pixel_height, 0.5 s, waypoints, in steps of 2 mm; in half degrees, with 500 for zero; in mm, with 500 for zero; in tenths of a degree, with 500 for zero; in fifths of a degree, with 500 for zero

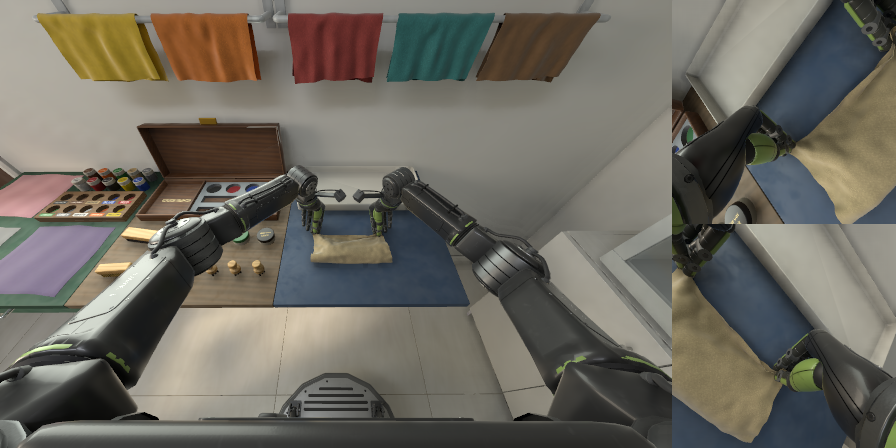R 139 581 474, 8 93 -37, -20 38 90, 0, tips 15 41 125, 23 51 126, 4 50 126, -12 47 122, -28 49 109. L -70 584 482, -11 92 -37, -24 -38 -89, 0, tips 15 -48 124, 24 -49 125, 5 -45 125, -13 -47 122, -28 -49 109. Base. Head 0 49. Camera 1405, 0 75 66, 100 0 0

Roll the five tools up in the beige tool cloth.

R376228411t503523491i497486494m500493496r500500500l500500500 L315227410500500500501t502481492i495512495m500504498r500500500l500500500
